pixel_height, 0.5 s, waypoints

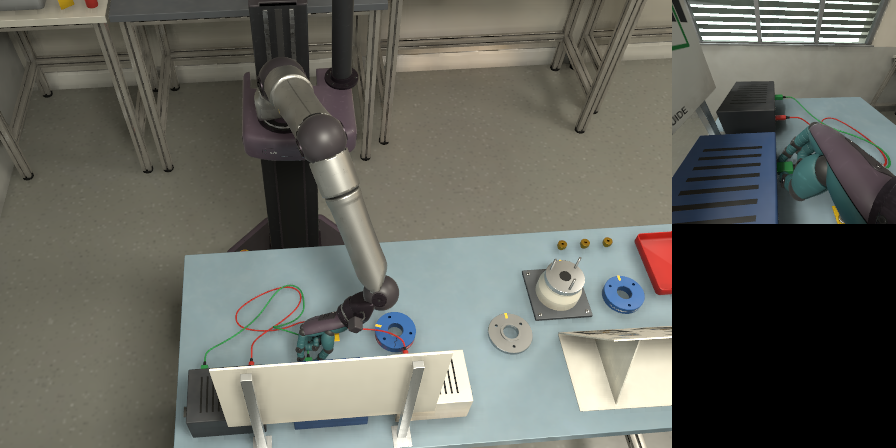R -49 1416 652, -20 82 -54, -96 -3 29, 2, tips 5 37 122, 15 63 127, 7 45 63, -10 43 55, -22 42 51. Base. Camera 1471, 0 81 59, 100 -1 0

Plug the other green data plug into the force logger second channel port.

R306336104500492500514t509488502i500507499m499498509r500497505l501498507 B500500500
